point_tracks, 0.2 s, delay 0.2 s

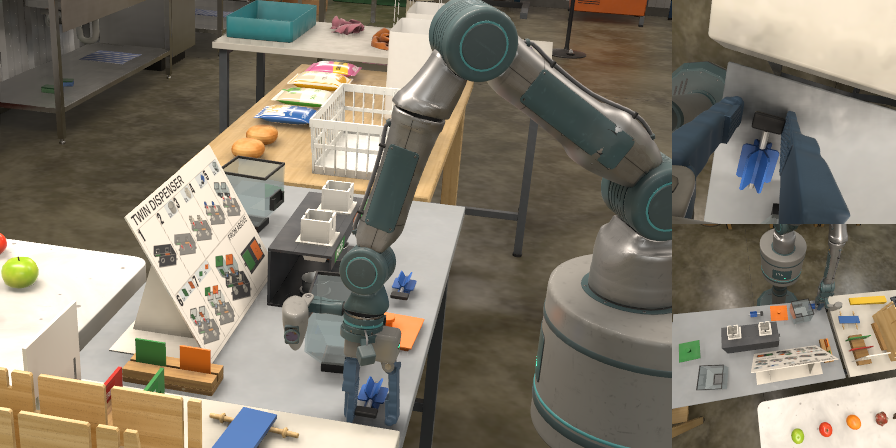R 31 303 1555, -7 96 26, -97 -13 20, 50. Base. Camera 888, 4 -92 -38
0: (360.3, 342.2, 1.523)
1: (375.5, 415.0, 1.548)
2: (333.2, 407.7, 1.562)
base: (0.000, 0.000, 0.000)

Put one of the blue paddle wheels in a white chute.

0: (360.7, 342.5, 1.523)
1: (360.3, 412.6, 1.553)
2: (348.2, 410.5, 1.557)
